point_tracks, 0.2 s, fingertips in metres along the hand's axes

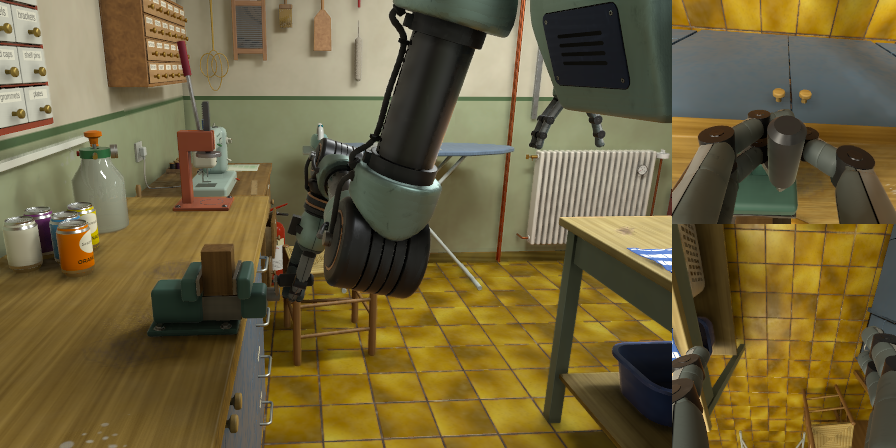R 505 -181 1155, -1 96 28, -99 4 -15, 126, tips 0 -75 146, 12 74 147, -12 74 147. L -73 118 908, -32 92 24, 8 27 -96, 0, tips 0 3 142, 12 0 142, -12 0 142. Camera 1315, 1 -96 -28
0: (574.7, 82.8, 1.121)
1: (598.1, 139.4, 1.166)
2: (535.9, 140.4, 1.145)
3 thumb: (0.000, -0.075, 0.146)
4 index: (0.012, 0.074, 0.147)
5 middle: (-0.012, 0.074, 0.147)
10: (314.0, 227.9, 0.880)
11: (292.5, 294.6, 0.899)
12: (292.5, 289.9, 0.918)
13 thumb: (0.000, 0.003, 0.142)
14 index: (0.012, 0.000, 0.142)
15 middle: (-0.012, 0.000, 0.142)

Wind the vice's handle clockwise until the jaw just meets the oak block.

0: (574.0, 84.3, 1.127)
1: (597.4, 140.6, 1.172)
2: (535.5, 141.5, 1.150)
10: (314.3, 223.8, 0.921)
11: (293.6, 287.6, 0.940)
12: (293.6, 283.3, 0.960)
13 thumb: (0.000, -0.026, 0.123)
14 index: (0.012, 0.015, 0.134)
15 middle: (-0.012, 0.017, 0.133)
